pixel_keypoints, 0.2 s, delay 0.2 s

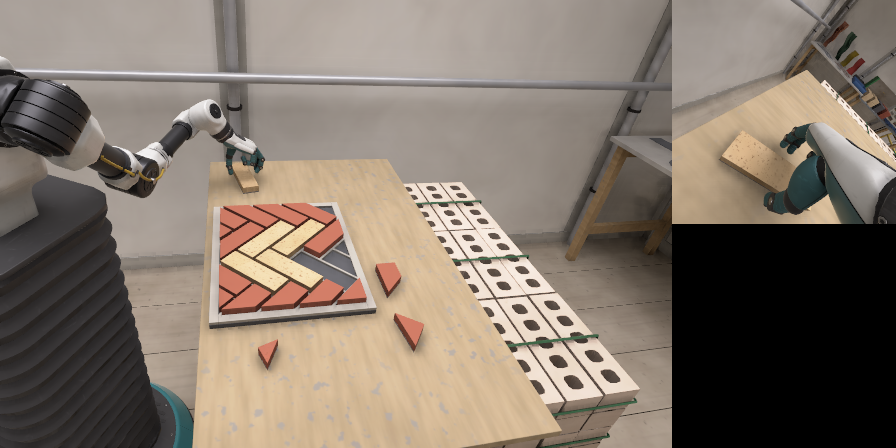R -294 -175 1408, -8 82 56, 91 -17 38, 67, tips 15 6 125, 24 89 126, 6 86 125, -10 40 66, -22 39 60. Base. Camera 1616, 8 -82 -57

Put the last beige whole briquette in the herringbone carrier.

R406373507396426508419422505t500505500i500494500m500492500r500500500l500500499 B500500500
